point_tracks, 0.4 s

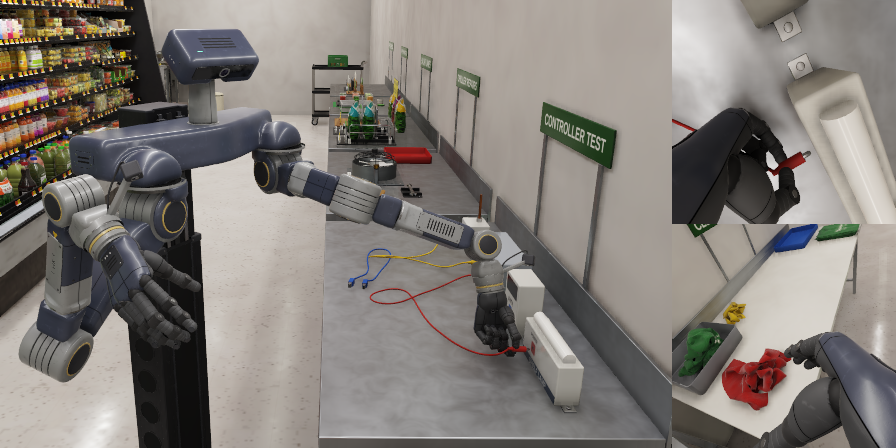R -207 115 925, 76 56 34, 11 40 -91, 96, tips 15 -12 123, 21 106 124, 4 106 125, -13 107 122, -28 104 102. L 377 271 1377, 23 72 -65, 4 -67 -74, 0, tips 19 -36 106, 19 -56 108, 7 -45 62, -10 -43 55, -22 -42 50. Base. Camera 706, 1 -95 -30
0: (115.1, 258.6, 0.885)
1: (192.3, 284.7, 0.978)
2: (184.9, 326.7, 0.872)
3: (0.015, -0.012, 0.123)
4: (0.021, 0.106, 0.124)
5: (0.004, 0.106, 0.125)
6: (-0.013, 0.107, 0.122)
7: (-0.028, 0.104, 0.102)
10: (491.9, 305.9, 1.455)
11: (515.1, 349.3, 1.370)
12: (512.8, 354.3, 1.384)
13: (0.019, -0.036, 0.106)
14: (0.019, -0.056, 0.108)
15: (0.007, -0.045, 0.062)
16: (-0.010, -0.043, 0.055)
17: (-0.022, -0.042, 0.050)
base: (0.000, 0.000, 0.000)

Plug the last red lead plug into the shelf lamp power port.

0: (115.2, 258.5, 0.885)
1: (192.4, 284.7, 0.978)
2: (185.0, 326.6, 0.872)
10: (493.7, 306.5, 1.456)
11: (517.0, 349.4, 1.369)
12: (515.2, 354.4, 1.384)
13: (0.021, -0.047, 0.100)
14: (0.022, -0.044, 0.100)
17: (-0.021, -0.042, 0.051)
